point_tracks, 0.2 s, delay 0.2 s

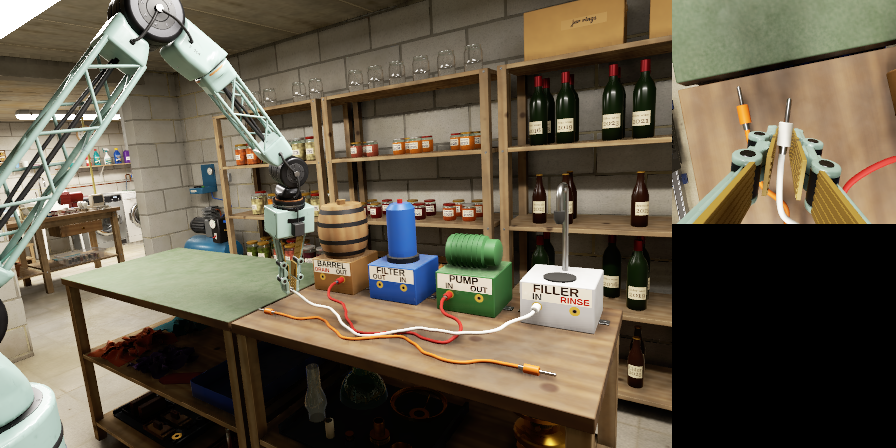R -134 176 1282, -2 95 32, 83 -16 53, 16. Base. Camera 1263, -8 -98 -17
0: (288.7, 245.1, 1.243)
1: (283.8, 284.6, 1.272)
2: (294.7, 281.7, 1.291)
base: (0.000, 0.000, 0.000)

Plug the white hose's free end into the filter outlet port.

0: (302.9, 240.0, 1.228)
1: (301.9, 278.8, 1.266)
2: (308.6, 277.7, 1.272)
